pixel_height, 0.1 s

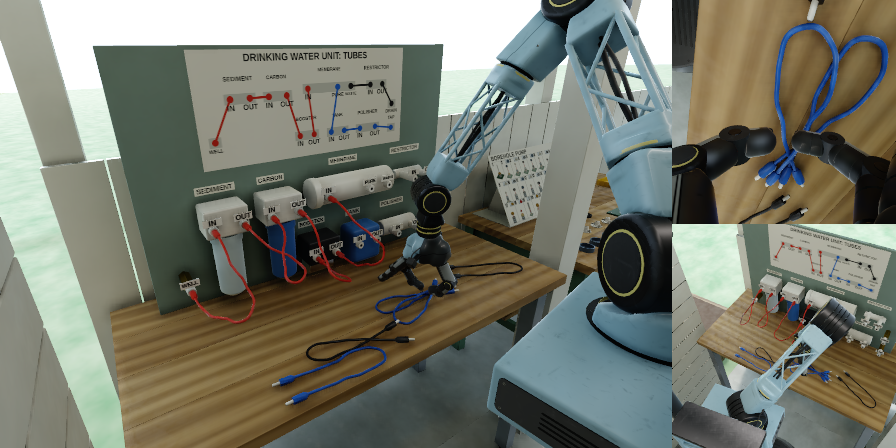R 229 576 875, 4 100 6, -76 -1 65, 14, tips 0 -20 158, 30 122 159, 0 17 160, -30 125 157. Base. Camera 636, -1 39 92, 100 3 0

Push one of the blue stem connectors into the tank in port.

R425290056500501499501t500500500i500502498m500500500r500500500 B500500500
